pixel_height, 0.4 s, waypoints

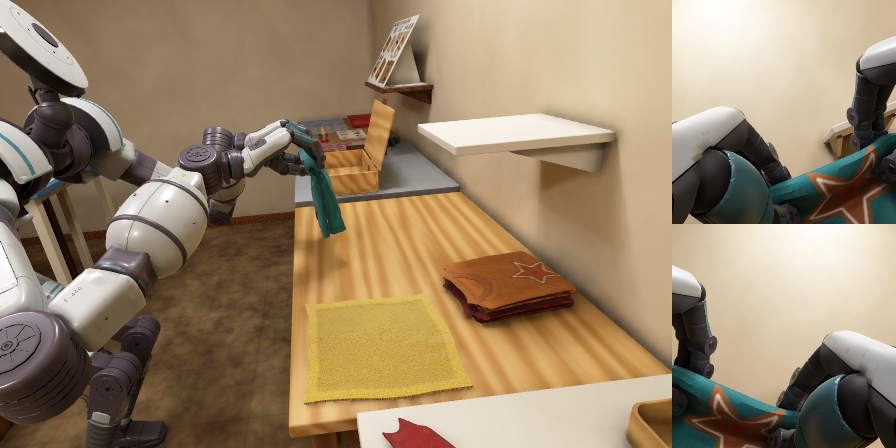R -74 242 909, 72 59 36, 61 -79 9, 5, tips 22 47 152, 30 71 155, 5 73 153. L -94 246 1024, 79 59 -15, -60 79 -10, 5, tips 23 -47 153, 30 -71 154, 6 -74 153. Base. Camera 493, -3 40 92, 100 7 0

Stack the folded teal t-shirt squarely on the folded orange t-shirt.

R312166251500500500495t500509497i500493498m500498499 L307156247500500500495t500491497i500508497m500502499 B513472500
